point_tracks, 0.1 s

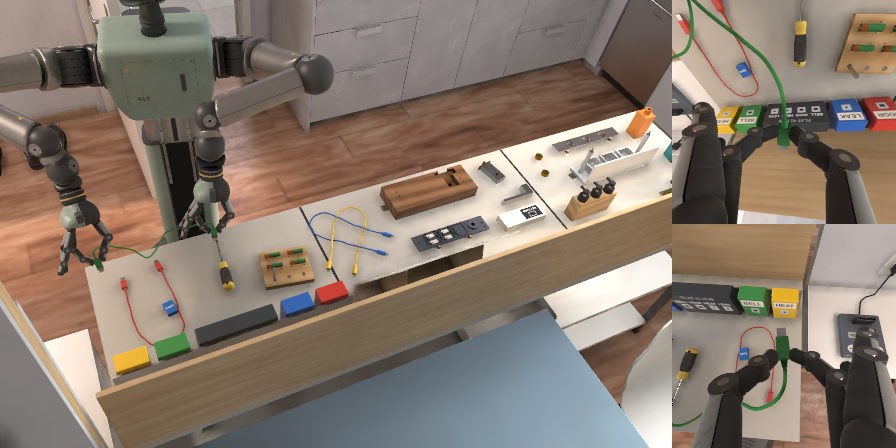R -608 85 1533, 26 94 22, -85 33 -42, 10, tips 0 -15 144, 23 86 142, 0 13 146, -23 76 146. L -327 10 1621, -5 88 47, 97 -5 22, 9, tips 0 14 143, 23 -85 142, 0 -13 145, -23 -78 145. Base. Camera 1558, 7 -63 -77
0: (77.7, 211.6, 1.507)
1: (100.3, 254.5, 1.539)
2: (88.4, 258.6, 1.526)
3: (0.000, -0.015, 0.144)
4: (0.023, 0.086, 0.142)
5: (0.000, 0.013, 0.146)
6: (-0.023, 0.076, 0.146)
10: (210.7, 185.9, 1.565)
11: (218.0, 226.5, 1.624)
12: (207.1, 227.1, 1.617)
13: (0.000, 0.014, 0.143)
14: (0.023, -0.085, 0.142)
15: (0.000, -0.013, 0.145)
16: (-0.023, -0.078, 0.145)
base: (0.000, 0.000, 0.000)

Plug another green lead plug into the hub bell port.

0: (77.6, 211.7, 1.507)
1: (98.3, 255.2, 1.537)
2: (90.3, 258.0, 1.528)
3: (0.000, 0.000, 0.138)
4: (0.023, 0.089, 0.140)
5: (0.000, -0.011, 0.134)
6: (-0.023, 0.078, 0.145)
10: (212.6, 186.9, 1.560)
11: (217.8, 227.3, 1.620)
12: (210.2, 227.7, 1.616)
13: (0.000, -0.017, 0.124)
14: (0.023, -0.089, 0.139)
15: (0.000, 0.032, 0.112)
